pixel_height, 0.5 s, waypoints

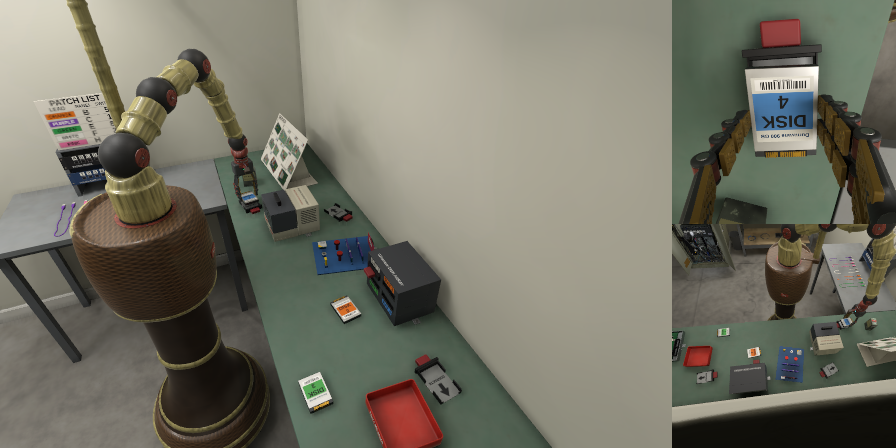R -453 974 1550, 1 100 -1, -86 0 -51, 69. Base. Camera 1036, -1 60 80, 100 2 0

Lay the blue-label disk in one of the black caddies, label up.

R247194057501499501489 B500500500
